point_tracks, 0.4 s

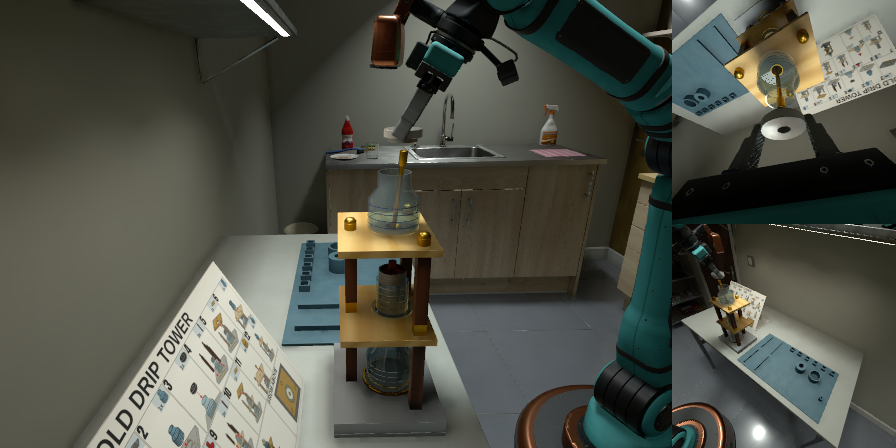R 103 -145 616, -46 79 41, -25 33 -91, 55. Camera 562, -2 -94 -33
0: (448.6, 51.0, 0.567)
1: (405.4, 124.6, 0.650)
2: (400.3, 130.2, 0.582)

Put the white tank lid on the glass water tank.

0: (448.1, 55.9, 0.570)
1: (405.0, 128.9, 0.651)
2: (400.1, 134.5, 0.586)
